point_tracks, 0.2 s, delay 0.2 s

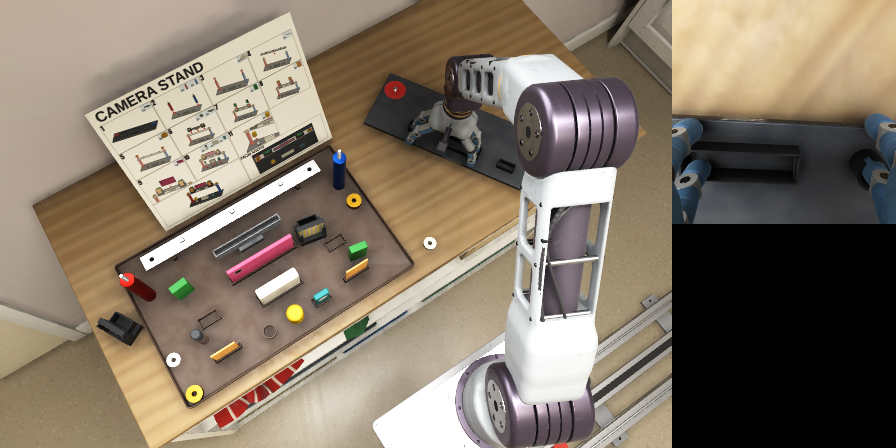R 236 -177 1202, -1 34 94, -93 -35 11, 125, tips 18 -71 147, 18 71 147, -18 70 147, -18 -70 147. Camera 1097, 0 -34 -94
0: (453.5, 114.5, 1.089)
1: (473.1, 154.1, 1.194)
2: (410.6, 132.4, 1.210)
3: (0.018, -0.071, 0.147)
4: (0.018, 0.071, 0.147)
5: (-0.018, 0.070, 0.147)
6: (-0.018, -0.070, 0.147)

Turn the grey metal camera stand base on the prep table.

0: (461.8, 122.4, 1.083)
1: (481.7, 147.8, 1.199)
2: (416.8, 153.1, 1.193)
5: (-0.018, 0.069, 0.148)
6: (-0.018, -0.078, 0.144)
